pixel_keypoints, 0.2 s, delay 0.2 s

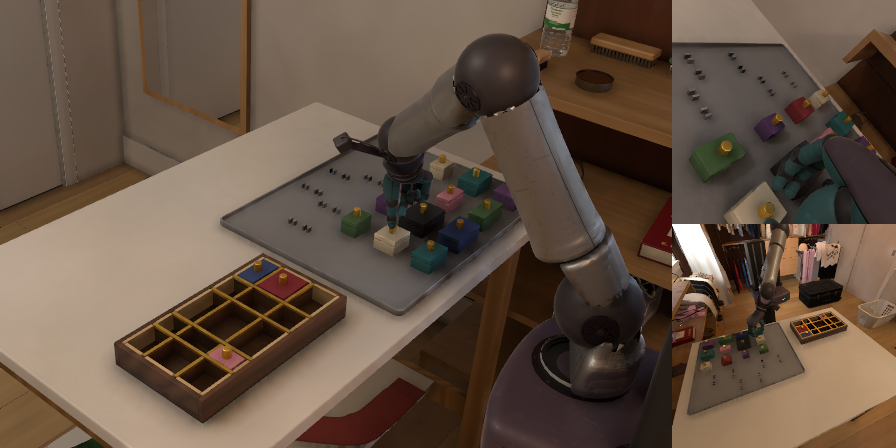R 106 -16 1562, -6 85 52, 27 -49 83, 26, tips 15 26 124, 23 67 125, 6 67 125, -9 41 66, -21 39 59. Base. Camera 880, 6 -85 -53

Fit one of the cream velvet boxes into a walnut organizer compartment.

R562413506554506510558494502t500508500i500493500m500491500r500500500l500500500 B500500500
